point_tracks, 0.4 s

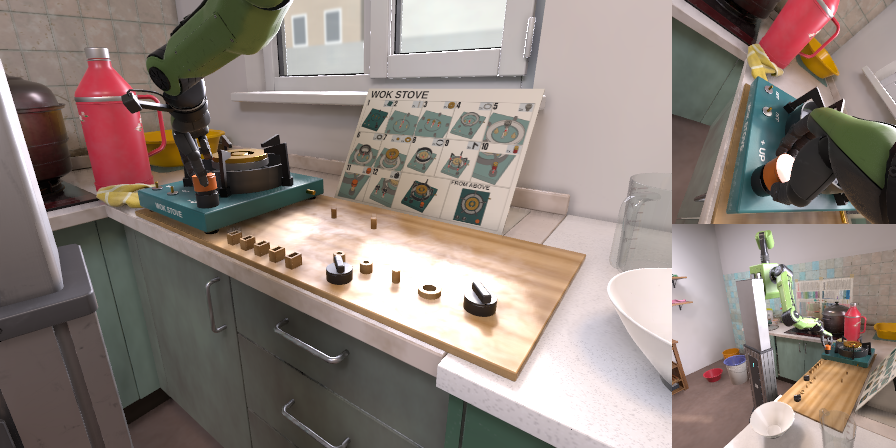R -264 -90 762, 19 90 40, -43 -29 85, 34, tips 12 23 124, 24 69 125, 6 74 125, -10 43 56. Base. Camera 1097, -2 -94 -35
0: (177.6, 113.9, 0.714)
1: (200.8, 179.1, 0.739)
2: (197.1, 173.8, 0.785)
3: (0.012, 0.023, 0.124)
4: (0.024, 0.069, 0.125)
5: (0.006, 0.074, 0.125)
6: (-0.010, 0.043, 0.056)
base: (0.000, 0.000, 0.000)

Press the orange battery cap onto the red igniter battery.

0: (178.9, 112.9, 0.715)
1: (201.5, 177.3, 0.746)
2: (198.8, 173.7, 0.779)
3: (0.017, 0.044, 0.118)
4: (0.023, 0.060, 0.123)
5: (0.006, 0.060, 0.121)
6: (-0.010, 0.042, 0.057)
